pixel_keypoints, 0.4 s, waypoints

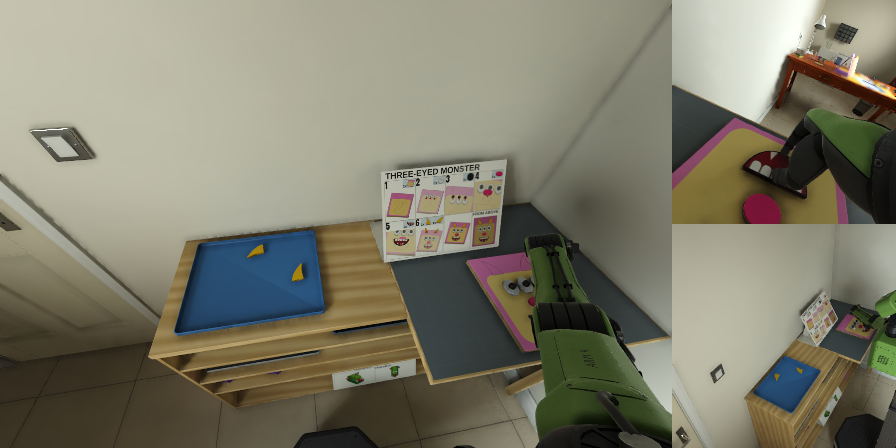R 590 254 685, 25 65 71, 17 69 -70, 12, tips 15 28 124, 15 65 125, 6 44 74, -10 40 66. Base. Head -7 46. Camera 709, 0 -70 -72

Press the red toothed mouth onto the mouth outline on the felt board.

R734612504710630509722652501t500500500i500501500m500500500r500500499 B500500500
